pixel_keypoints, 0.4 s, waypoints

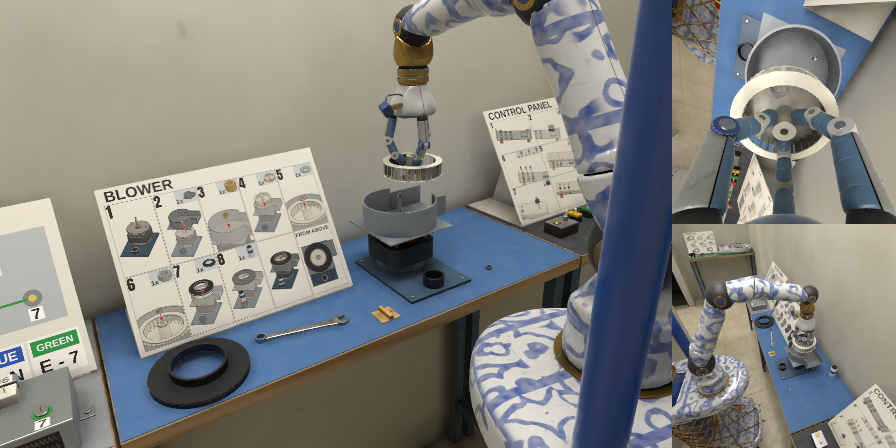R 154 -131 1028, 5 92 39, -33 -35 87, 18, tips 0 -16 146, 15 9 146, -16 9 146. Base. Camera 1351, -7 -92 -39

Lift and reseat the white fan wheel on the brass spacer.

R663299526637382546633376531t500520489i476487484m525484483 B500500500
